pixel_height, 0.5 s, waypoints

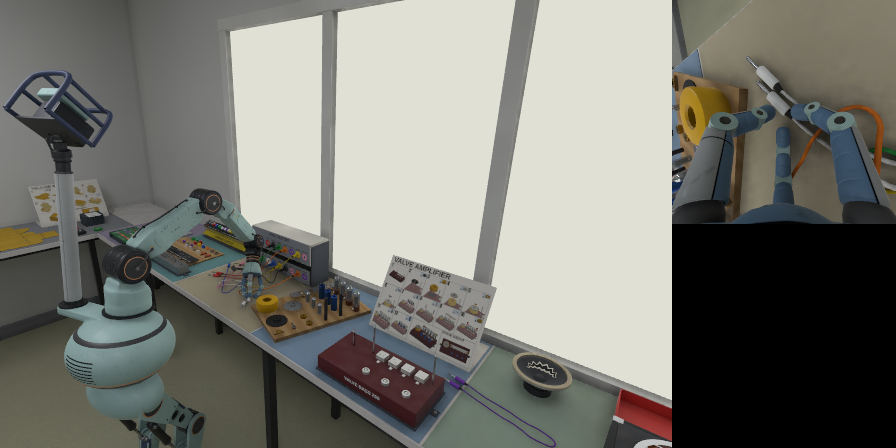R -371 839 1498, 4 78 -62, -6 62 78, 23, tips 0 -20 147, 17 8 146, -17 8 146. Base. Camera 857, 1 31 95, 100 -2 0

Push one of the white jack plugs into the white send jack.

R250296012500500500502t500500500i500504501m500503502 B500500500
